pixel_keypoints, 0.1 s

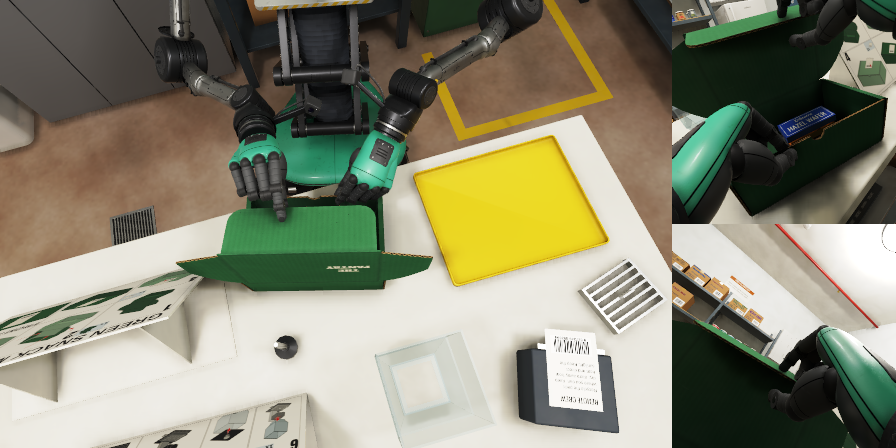R -79 -17 610, 25 97 -1, 1 -1 -100, 13, tips 15 28 124, 15 68 126, 7 43 74, -10 41 65, -21 38 59. L 11 -53 760, -43 51 74, 19 -76 63, 0, tips 21 -47 121, 16 -56 126, 6 -45 63, -10 -43 56, -22 -42 51. Base. Camera 1635, -8 -33 -94

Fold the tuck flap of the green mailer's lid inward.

R423357478445476490442476482t500495500i500499500m500500500r500499501l500501501 L536401514506455514504467515t498476487i508537480m500501500r500501500l501501501 B500500500
